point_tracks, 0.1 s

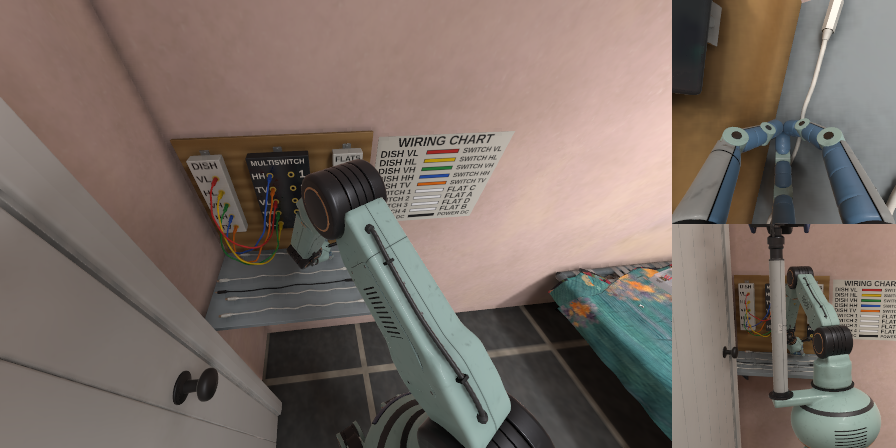R -43 98 899, 20 6 98, -20 98 -2, 2, tips 0 -10 147, 8 3 145, -9 3 146. Base. Head -25 43. Camera 1544, 0 -73 -69
0: (315.6, 249.1, 0.781)
1: (324.8, 244.8, 0.899)
2: (323.7, 250.2, 0.898)
3: (0.000, -0.010, 0.147)
4: (0.008, 0.003, 0.145)
5: (-0.009, 0.003, 0.146)
base: (0.000, 0.000, 0.000)
head: (-0.434, 0.759)

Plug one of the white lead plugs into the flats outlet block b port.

0: (315.9, 252.8, 0.770)
1: (325.2, 247.8, 0.888)
2: (324.0, 253.7, 0.887)
3: (0.000, -0.009, 0.146)
4: (0.008, 0.005, 0.146)
5: (-0.009, 0.005, 0.147)
